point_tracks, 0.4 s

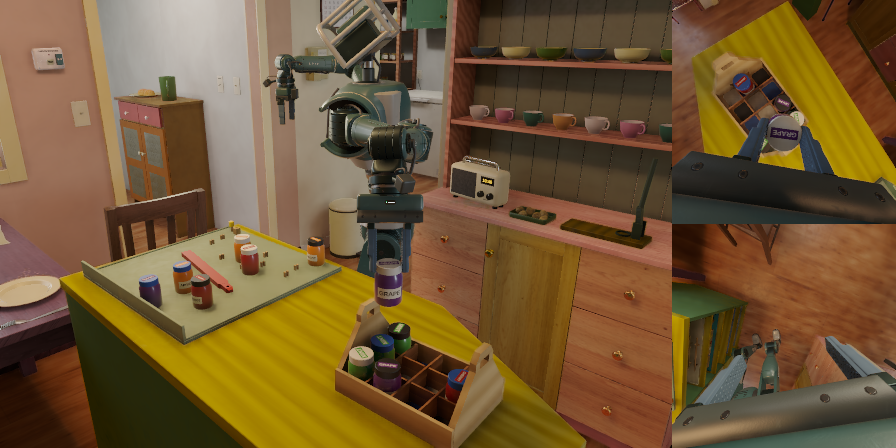R -189 -408 2058, 1 94 34, 22 -34 91, 110. L 91 71 910, -1 100 -3, -100 -1 3, 43. Base. Camera 624, -1 -94 -34
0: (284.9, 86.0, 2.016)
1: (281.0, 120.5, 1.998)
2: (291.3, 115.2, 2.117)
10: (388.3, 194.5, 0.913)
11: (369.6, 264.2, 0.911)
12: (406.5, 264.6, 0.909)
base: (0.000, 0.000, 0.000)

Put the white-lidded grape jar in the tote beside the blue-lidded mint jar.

0: (284.9, 86.0, 2.016)
1: (281.0, 120.6, 1.998)
2: (291.3, 115.3, 2.117)
10: (404.3, 240.8, 0.929)
11: (391.5, 310.1, 0.924)
12: (421.3, 309.2, 0.926)
